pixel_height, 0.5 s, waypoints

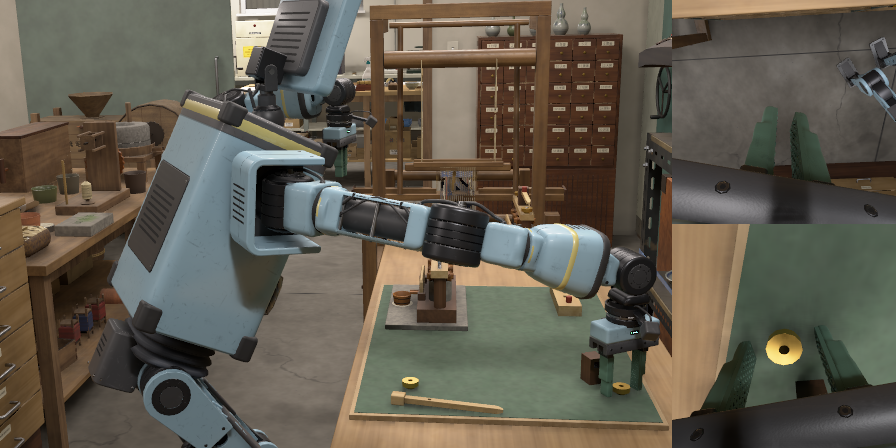R 481 645 1395, 0 100 0, -93 0 -38, 54. L 3 408 2237, 0 100 0, -40 0 -92, 14. Base. Camera 671, -1 24 97, 100 3 0

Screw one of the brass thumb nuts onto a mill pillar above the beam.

R620384027500500500447 B500500500
